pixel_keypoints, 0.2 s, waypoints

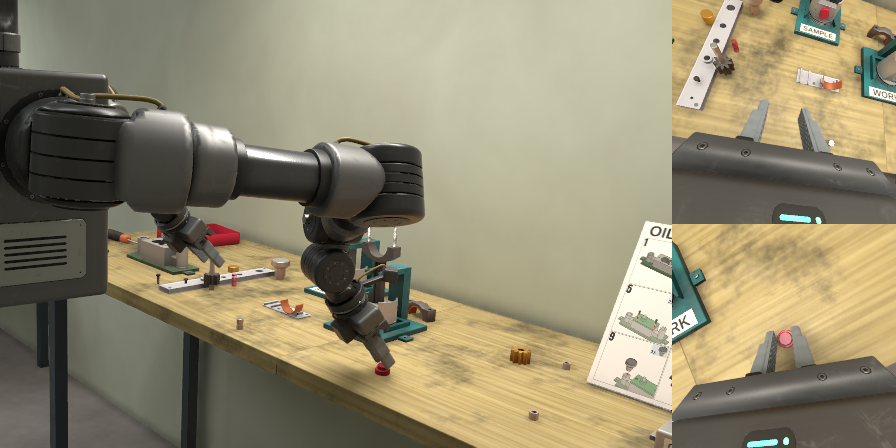R 81 233 1279, 46 79 42, 47 18 -86, 22. L -265 73 1548, 45 63 63, 72 17 -68, 42. Base. Camera 1343, 6 -98 -18

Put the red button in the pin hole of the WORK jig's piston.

R515626502 L343496500 B500500500
